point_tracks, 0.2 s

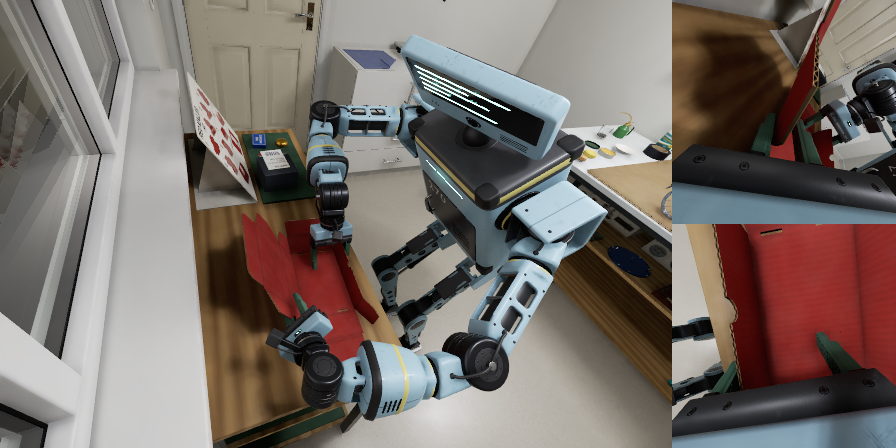R -18 111 904, -5 89 46, -92 14 -38, 86. L -103 187 721, -37 -45 81, 74 -68 -3, 25. Base. Camera 734, 16 -69 -71
0: (330.6, 224.6, 0.849)
1: (345.1, 257.4, 0.924)
2: (311.8, 264.2, 0.884)
10: (306.3, 341.5, 0.624)
11: (298.1, 296.1, 0.720)
12: (284.0, 309.0, 0.722)
base: (0.000, 0.000, 0.000)

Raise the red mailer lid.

0: (329.5, 226.9, 0.854)
1: (345.1, 258.8, 0.929)
2: (311.8, 266.4, 0.890)
10: (309.8, 341.3, 0.626)
11: (301.8, 297.4, 0.724)
12: (288.7, 306.6, 0.723)
